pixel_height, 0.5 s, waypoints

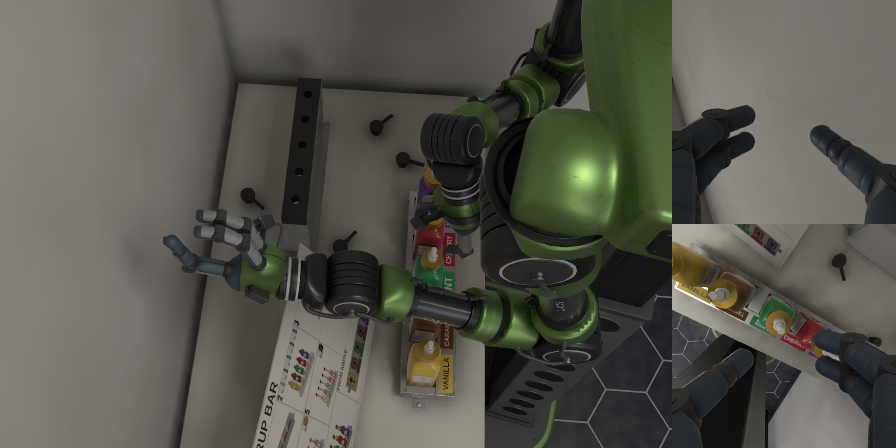R 162 1222 539, -14 99 4, -50 -11 86, 48, tips 0 -33 146, 12 31 147, -12 32 146. L -194 879 386, -66 -74 13, -75 66 -8, 43, tips 0 29 145, 12 -30 146, -12 -30 146. Base. Camera 1548, -1 91 41, 100 1 0

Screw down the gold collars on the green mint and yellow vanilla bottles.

R434253221512428498501t500500500i500500500m500501500 L228254535462500450504t500503501i500499500m500499500 B500500500
